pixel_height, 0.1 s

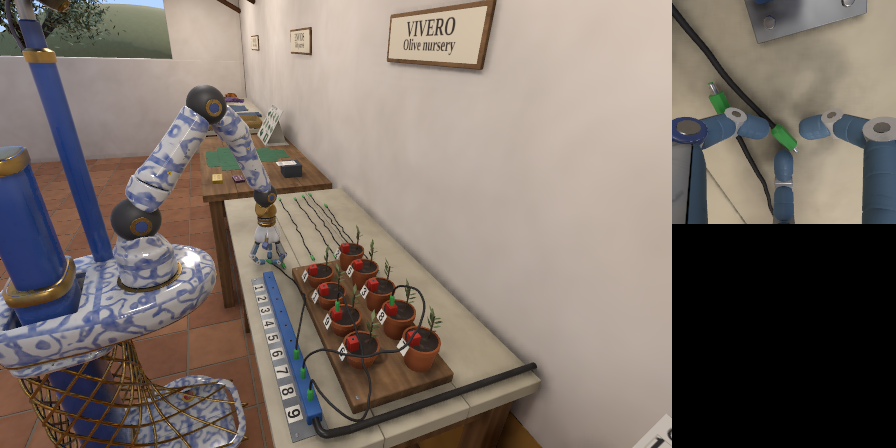R -215 672 1033, 0 100 -1, -92 0 40, 30, tips 0 -23 133, 20 11 132, -20 11 133. Base. Camera 680, 1 45 89, 100 -3 0

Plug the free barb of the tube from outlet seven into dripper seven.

R271261007500488500501t500500500i500500500m500501500 B500500500
